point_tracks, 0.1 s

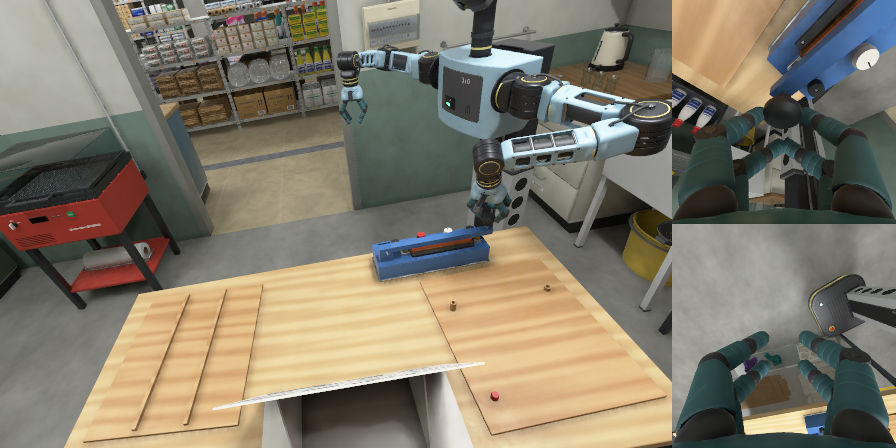R 77 -433 1396, 14 79 60, 98 -1 -22, 30, tips 19 -23 131, 19 23 131, -19 24 131, -19 -24 131. L 441 -36 973, 36 55 75, -77 -28 57, 32, tips 18 22 131, 19 -26 131, -19 -5 125, -19 5 125. Base. Camera 770, -14 -79 -60
0: (350.4, 87.7, 1.324)
1: (347.7, 118.2, 1.401)
2: (359.8, 117.2, 1.391)
3: (0.019, -0.023, 0.131)
4: (0.019, 0.023, 0.131)
5: (-0.019, 0.024, 0.131)
6: (-0.019, -0.024, 0.131)
10: (487.9, 183.7, 0.882)
11: (479.7, 208.1, 0.988)
12: (498.4, 212.8, 0.958)
13: (0.018, 0.022, 0.131)
14: (0.019, -0.026, 0.131)
15: (-0.019, -0.005, 0.125)
16: (-0.019, 0.005, 0.125)
base: (0.000, 0.000, 0.000)

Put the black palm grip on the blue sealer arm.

0: (350.4, 87.7, 1.324)
1: (347.8, 118.2, 1.401)
2: (359.8, 117.2, 1.391)
4: (0.019, 0.024, 0.132)
5: (-0.019, 0.023, 0.131)
10: (487.3, 187.1, 0.889)
11: (481.8, 211.7, 0.990)
12: (495.0, 215.0, 0.968)
13: (0.018, -0.008, 0.117)
14: (0.019, 0.023, 0.100)
15: (-0.019, 0.019, 0.108)
16: (-0.019, -0.019, 0.108)
